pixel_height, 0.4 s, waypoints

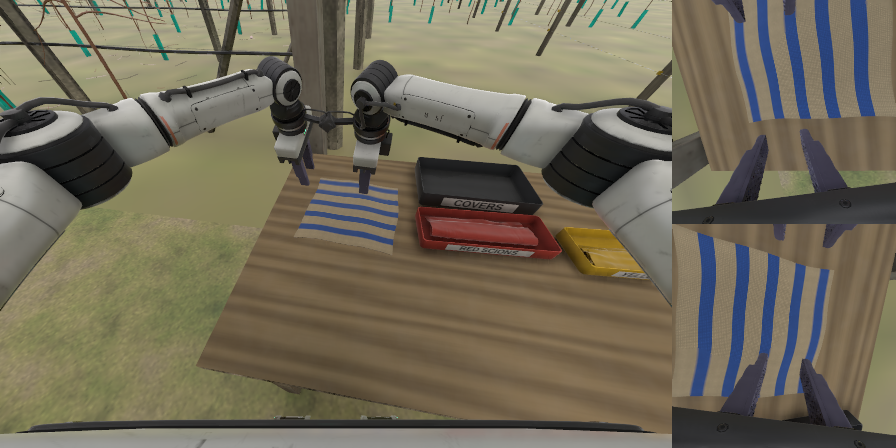R 79 374 482, 6 95 30, 20 -31 93, 45. L -80 376 518, 7 95 30, -20 31 -93, 45. Base. Head 0 49. Camera 472, 0 75 66, 100 0 0

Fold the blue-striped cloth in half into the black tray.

R364180097500500500500 L306172096500500500500 B504500456 E501500
